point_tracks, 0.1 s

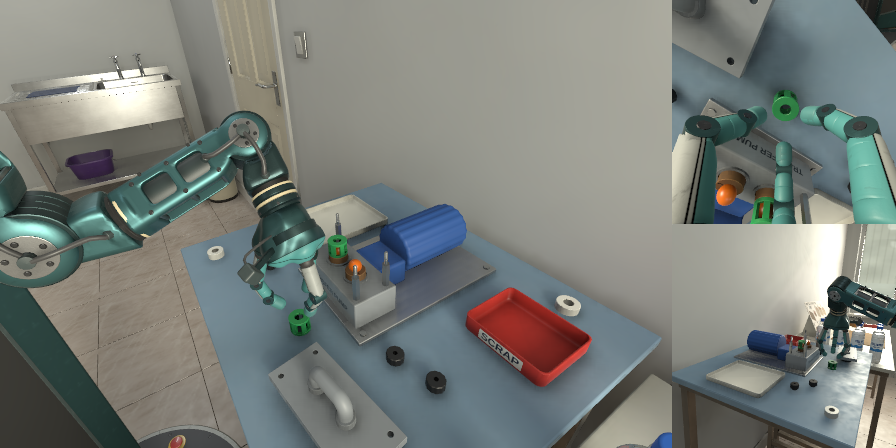R -58 113 530, 7 85 53, -63 -38 68, 40, tips 0 -29 153, 24 14 153, -25 14 153. Base. Camera 435, -6 -85 -52
0: (286.4, 231.5, 0.466)
1: (308.7, 306.8, 0.509)
2: (287.2, 286.4, 0.550)
3: (0.000, -0.029, 0.153)
4: (0.024, 0.014, 0.153)
5: (-0.025, 0.014, 0.153)
base: (0.000, 0.000, 0.000)

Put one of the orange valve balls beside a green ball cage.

0: (295.1, 198.7, 0.465)
1: (316.0, 277.4, 0.507)
2: (294.1, 258.9, 0.549)
3: (0.000, -0.028, 0.153)
